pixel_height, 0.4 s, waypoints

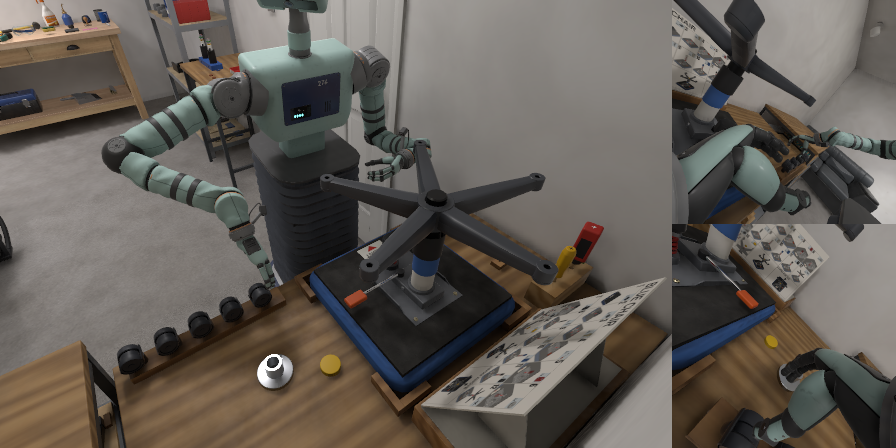R -210 687 633, 3 100 3, 53 1 -85, 64, tips 13 1 104, 18 78 105, 4 78 105. L 86 572 955, -99 9 -6, -6 0 100, 50, tips 12 -8 105, 18 -71 105, 3 -70 105. Base. Camera 839, -2 64 77, 100 3 0

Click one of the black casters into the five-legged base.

R258280117497498503499i500500500 L369168268499499500501t500500500i500500500m500500499 B500500500
